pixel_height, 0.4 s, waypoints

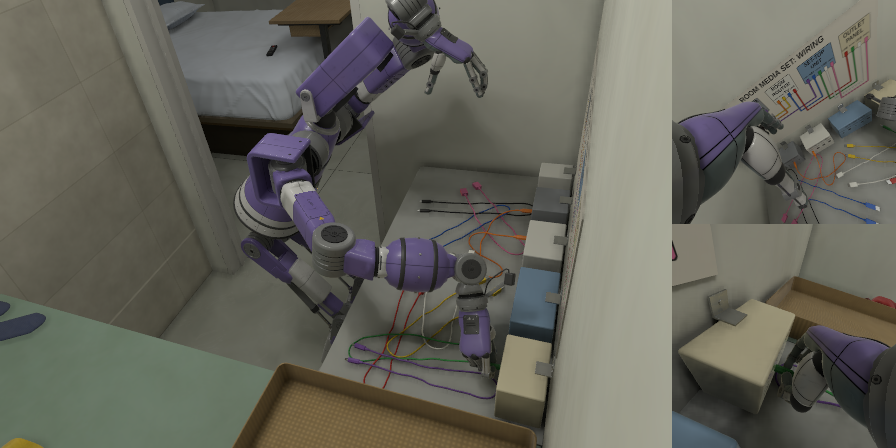R 198 974 671, 31 94 -12, -38 0 -93, 0, tips 15 41 105, 18 61 107, 6 45 62, -10 44 56. L 193 533 1106, 0 100 0, -92 0 38, 96, tips 15 12 123, 21 -106 124, 4 -106 125, -13 -107 122. Base. Camera 1015, -9 62 78, 99 15 0

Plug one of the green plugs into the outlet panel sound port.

R492366042500499500501t504514491i503484492m500499501r500499500 L453089482500500500500 B499500500
